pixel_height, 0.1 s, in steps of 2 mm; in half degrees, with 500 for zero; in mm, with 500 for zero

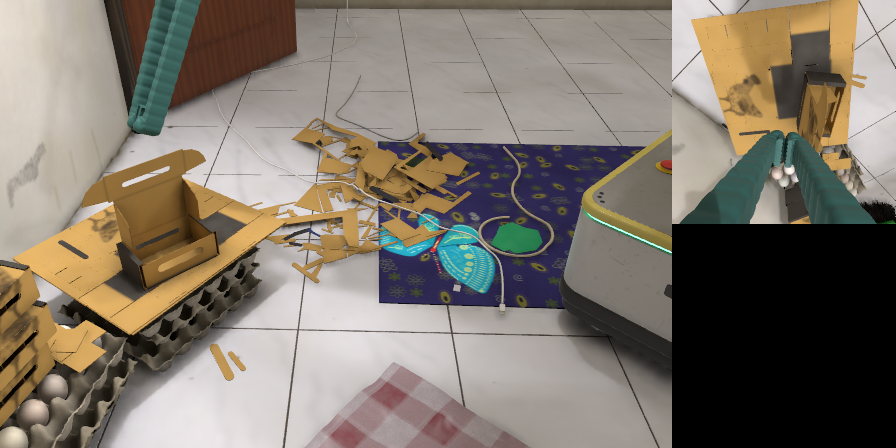R -341 468 1006, -31 87 -39, 66 -9 -74, 0. Camera 855, 0 57 82, 100 1 0

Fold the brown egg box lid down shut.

R141145173500500500500
